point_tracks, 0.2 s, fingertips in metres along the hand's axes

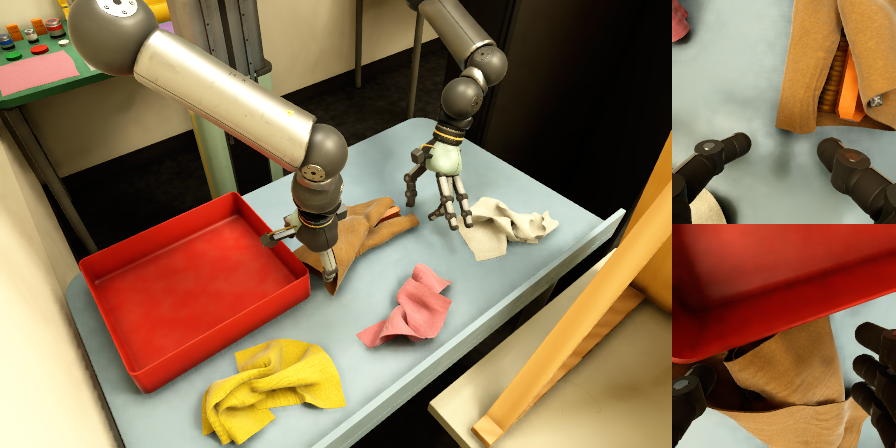R -41 52 883, -6 46 89, -47 -80 38, 95, tips 0 -57 145, 23 55 147, 0 55 147, -23 55 147. L 184 -37 981, -25 88 40, -61 -46 64, 45, tips 0 32 145, 23 -101 131, 0 -30 147, -23 -103 129. Base. Camera 714, -2 -71 -70
0: (314.8, 221.4, 0.777)
1: (327.3, 275.4, 0.861)
2: (300.4, 226.2, 0.905)
3 thumb: (0.000, -0.057, 0.145)
4 index: (0.023, 0.055, 0.147)
5 middle: (0.000, 0.055, 0.147)
6 ring: (-0.023, 0.055, 0.147)
10: (440.7, 152.6, 0.933)
11: (410.5, 199.3, 1.002)
12: (432.8, 212.7, 0.960)
13 thumb: (0.000, 0.032, 0.145)
14 index: (0.023, -0.101, 0.131)
15 middle: (0.000, -0.030, 0.147)
16 ring: (-0.023, -0.103, 0.129)
base: (0.000, 0.000, 0.000)

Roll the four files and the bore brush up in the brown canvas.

0: (317.5, 226.1, 0.783)
1: (329.8, 279.4, 0.868)
2: (302.9, 230.2, 0.912)
10: (437.9, 158.3, 0.939)
11: (408.0, 204.4, 1.007)
12: (430.2, 218.0, 0.965)
14 index: (0.023, -0.103, 0.129)
16 ring: (-0.023, -0.102, 0.129)
